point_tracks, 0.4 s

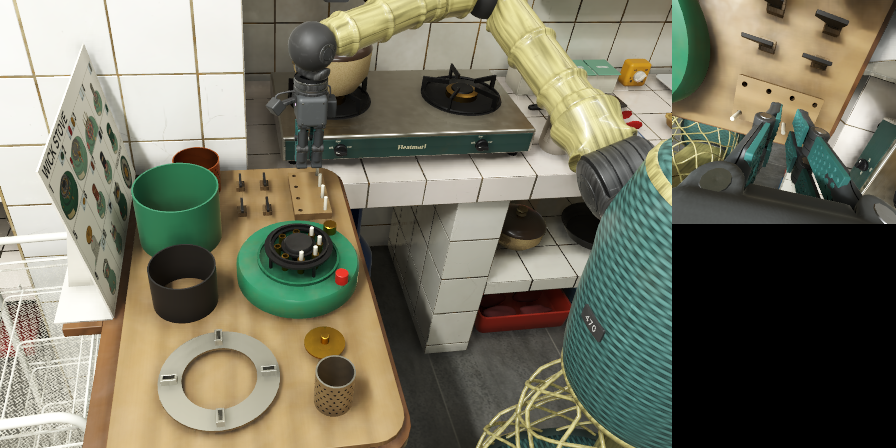R -56 -137 1260, -6 78 62, -16 -62 77, 17. Camera 800, 6 -77 -63
0: (309.3, 101.5, 1.186)
1: (308.5, 160.2, 1.246)
2: (306.2, 150.3, 1.274)

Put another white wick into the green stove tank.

0: (310.4, 107.5, 1.246)
1: (309.8, 163.0, 1.307)
2: (307.6, 153.4, 1.335)
